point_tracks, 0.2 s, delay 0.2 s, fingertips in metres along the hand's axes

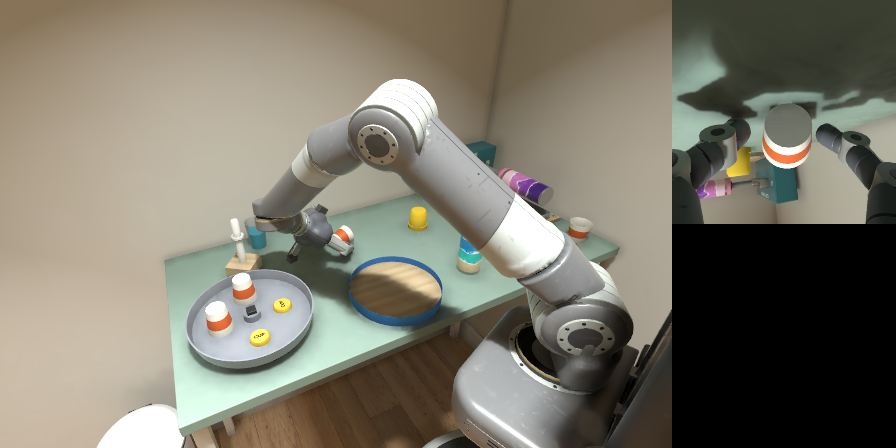R 3 44 1053, 51 25 82, -67 -49 56, 59, tips 0 -43 176, 30 125 157, 0 40 178, -30 125 157. Base. Camera 614, -5 -85 -52
0: (312.4, 228.6, 0.955)
1: (345.7, 245.7, 1.031)
2: (327.0, 231.5, 1.076)
3 thumb: (0.000, -0.043, 0.176)
4 index: (0.030, 0.125, 0.157)
5 middle: (0.000, 0.040, 0.178)
6 ring: (-0.030, 0.125, 0.157)
base: (0.000, 0.000, 0.000)

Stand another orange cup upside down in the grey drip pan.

0: (310.6, 228.1, 0.958)
1: (341.4, 243.2, 1.041)
2: (327.8, 232.9, 1.073)
3 thumb: (0.000, -0.033, 0.176)
4 index: (0.030, 0.125, 0.156)
5 middle: (0.000, 0.032, 0.178)
